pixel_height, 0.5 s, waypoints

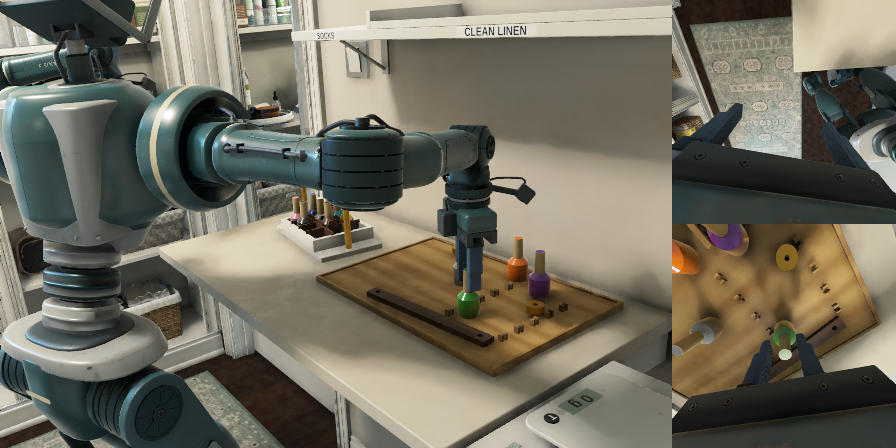R 178 409 912, -1 100 -1, 16 -1 -99, 34. L -494 252 1371, 0 100 0, 30 0 -95, 110. Base. Camera 483, -2 32 95, 100 8 0

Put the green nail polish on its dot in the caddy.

R467277073501500499466 L119149231
